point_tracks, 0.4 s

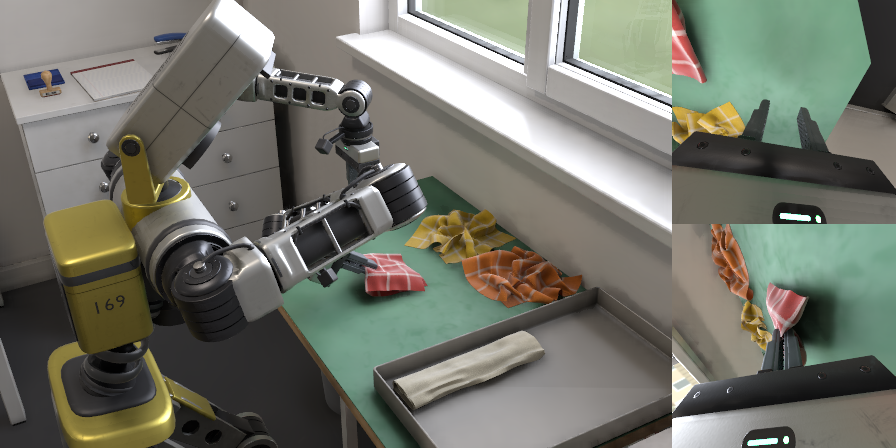R 61 81 1494, 76 30 57, -49 85 20, 4. L 47 -67 1665, 5 86 50, -43 -44 79, 40. Base. Camera 875, -5 -86 -50
0: (317.9, 248.0, 1.426)
1: (370.4, 260.6, 1.492)
2: (364.2, 271.2, 1.497)
10: (355.4, 138.6, 1.605)
11: (351.2, 185.3, 1.689)
12: (364.1, 196.8, 1.642)
base: (0.000, 0.000, 0.000)

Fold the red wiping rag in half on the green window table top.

0: (308.3, 259.7, 1.427)
1: (362.3, 268.9, 1.492)
2: (357.5, 277.9, 1.497)
10: (355.4, 138.7, 1.605)
11: (351.3, 185.4, 1.689)
12: (364.2, 196.8, 1.642)
